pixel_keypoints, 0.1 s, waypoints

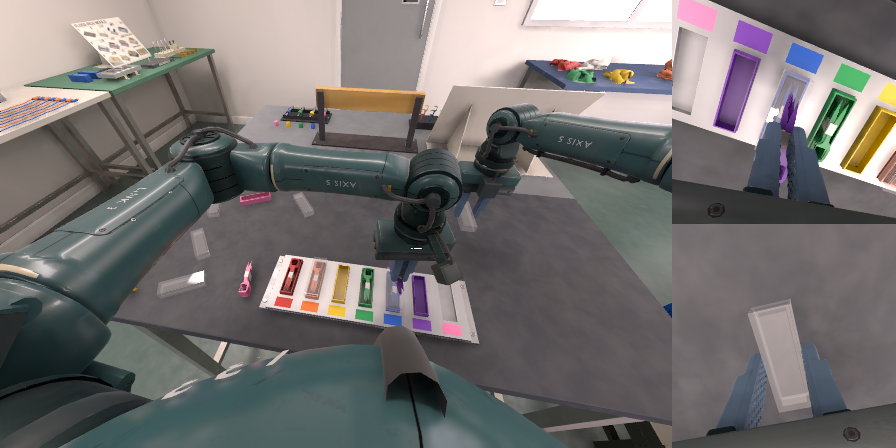R 311 -29 573, 0 70 71, 99 11 -11, 30. L 117 92 444, 0 69 72, -100 -2 1, 8. Base. Head 13 46. Camera 469, 0 -70 -72

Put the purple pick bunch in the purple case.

R651415500620479499638482501 L607526475580587482590590478 B500500500 E501499
